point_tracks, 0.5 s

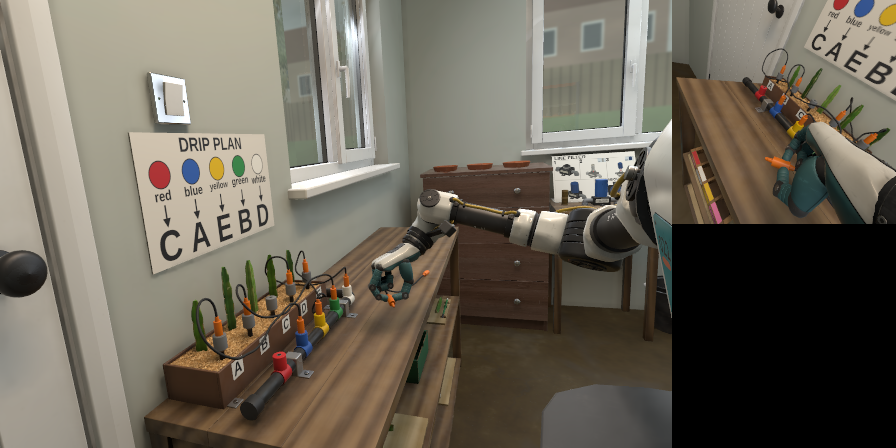R 115 174 875, -7 100 -6, -98 -8 -20, 1, tips 17 35 106, 18 57 108, 7 45 63, -11 43 56, -22 42 50. Base. Camera 409, -8 -98 -18
0: (391.3, 247.6, 0.882)
1: (392.3, 302.5, 0.877)
2: (383.1, 302.1, 0.873)
3: (0.017, 0.035, 0.106)
4: (0.018, 0.057, 0.108)
5: (0.007, 0.045, 0.063)
6: (-0.011, 0.043, 0.056)
7: (-0.022, 0.042, 0.050)
base: (0.000, 0.000, 0.000)

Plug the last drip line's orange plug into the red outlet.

0: (372.9, 247.1, 0.768)
1: (359.9, 303.2, 0.799)
2: (352.1, 303.5, 0.787)
3: (0.021, 0.061, 0.088)
4: (0.024, 0.033, 0.089)
5: (0.007, 0.044, 0.064)
6: (-0.011, 0.044, 0.055)
